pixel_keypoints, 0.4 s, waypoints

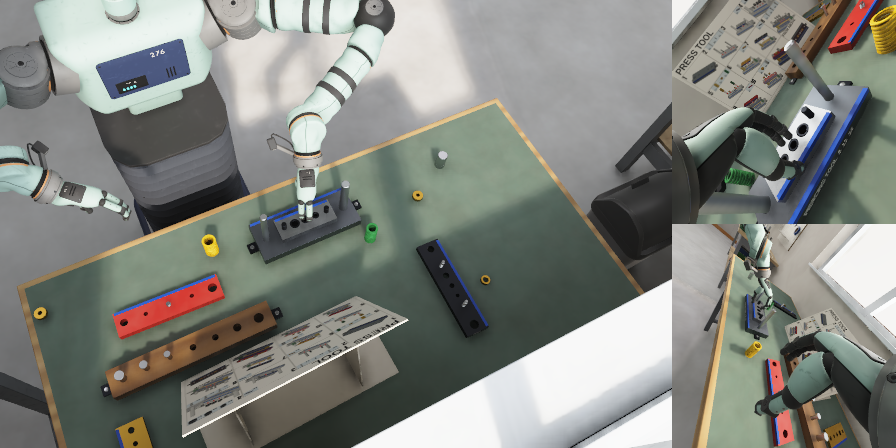R -461 -25 1140, 12 41 90, 98 10 -18, 69, tips 12 -2 104, 20 80 106, 6 81 105. L -74 -39 1321, -5 49 87, -12 -87 48, 33, tips 13 -16 105, 20 -62 106, 5 -62 105. Base. Camera 1229, 4 -45 -89

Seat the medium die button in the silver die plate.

R240438500251477500293483499i500500500m500501500 L467437514467463514469495511t500500500i500500500m500501500
